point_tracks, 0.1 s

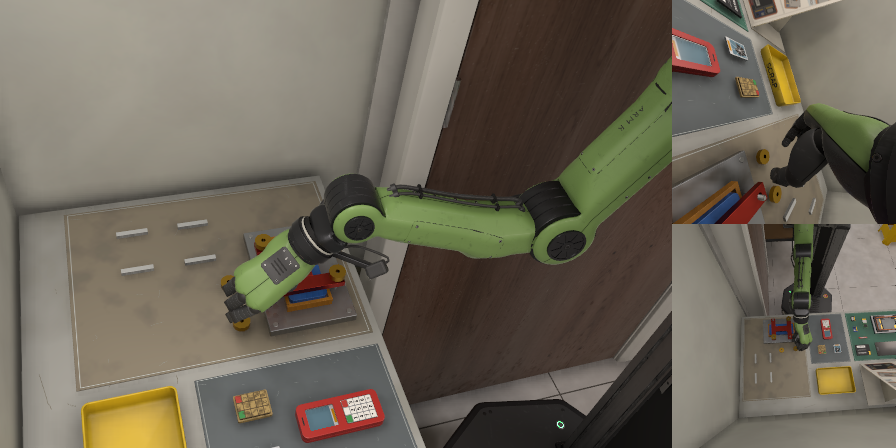R -122 110 992, -43 34 84, -68 50 -54, 23, tips 15 20 124, 15 74 126, 7 43 74, -10 40 66. Base. Camera 1706, 11 -66 -74
0: (278.1, 278.6, 0.891)
1: (258.6, 293.5, 1.004)
2: (235.7, 310.7, 0.980)
3: (0.015, 0.020, 0.124)
4: (0.015, 0.074, 0.126)
5: (0.007, 0.043, 0.074)
6: (-0.010, 0.040, 0.066)
base: (0.000, 0.000, 0.000)

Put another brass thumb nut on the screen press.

0: (275.0, 289.2, 0.903)
1: (254.4, 301.4, 1.015)
2: (231.8, 319.0, 0.991)
5: (0.007, 0.043, 0.075)
6: (-0.010, 0.041, 0.065)
